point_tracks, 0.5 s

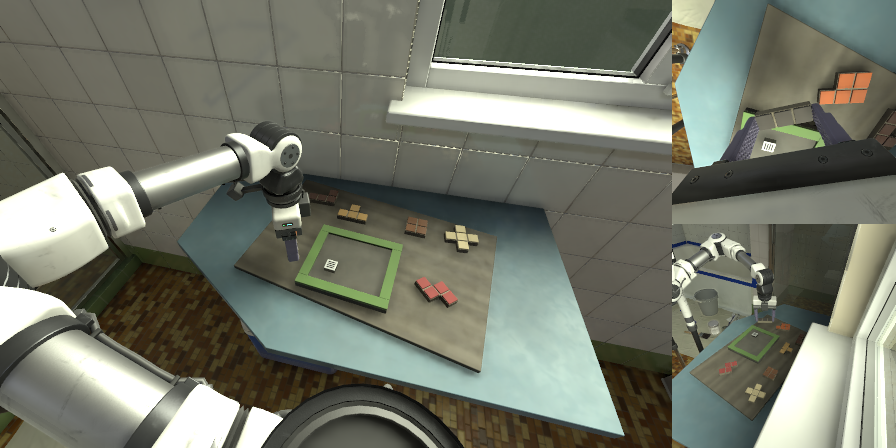R -94 34 623, 0 69 73, -20 -71 67, 74. Base. Camera 555, 0 -68 -73
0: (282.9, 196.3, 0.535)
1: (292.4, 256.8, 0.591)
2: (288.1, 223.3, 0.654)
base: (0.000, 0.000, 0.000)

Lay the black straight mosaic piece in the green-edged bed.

0: (356.4, 199.5, 0.527)
1: (350.4, 259.1, 0.585)
2: (355.1, 227.4, 0.644)
